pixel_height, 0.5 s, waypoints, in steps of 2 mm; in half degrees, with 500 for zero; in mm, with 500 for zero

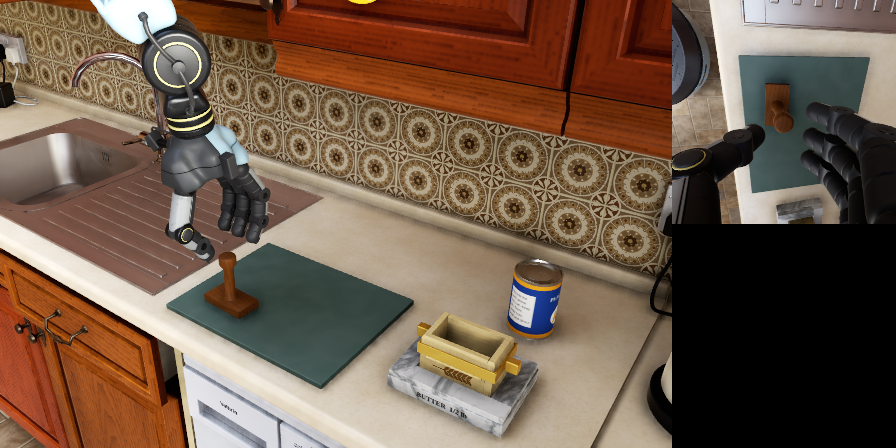R -169 461 819, 10 99 14, 62 -17 77, 41, tips 0 -33 176, 30 32 178, 0 31 178, -30 32 178. Camera 1428, 0 48 88, 100 0 0

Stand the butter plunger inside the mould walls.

R223252467500500500481t500510500i500489500m500489500r500489500
